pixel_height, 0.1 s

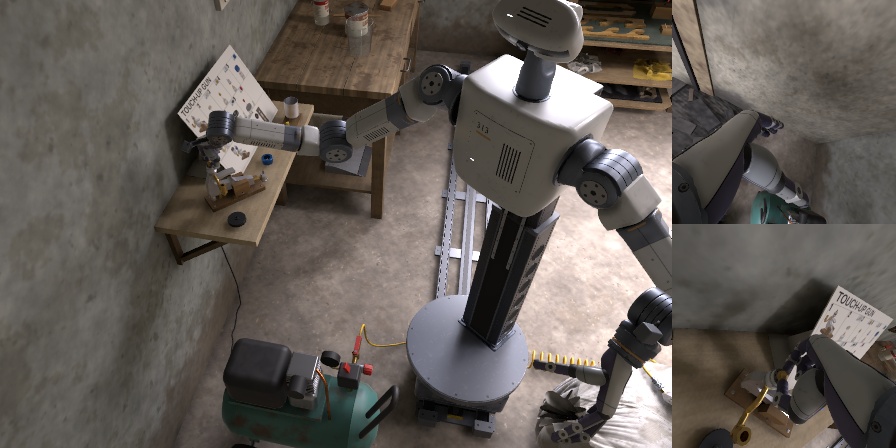R -416 1059 1215, 0 100 -1, -62 0 78, 3, tips 17 34 106, 18 59 107, 7 44 63, -10 41 57, -21 41 52. L 329 863 373, -88 47 10, -15 -46 87, 96, tips 15 12 123, 21 -106 124, 4 -106 125, -13 -107 122, -28 -104 102. Base. Camera 1215, -3 74 67, 100 3 0

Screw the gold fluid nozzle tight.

R211164156501547500497t500501500i500501500m500499501r500499500l501500500 L548399352 B500500500
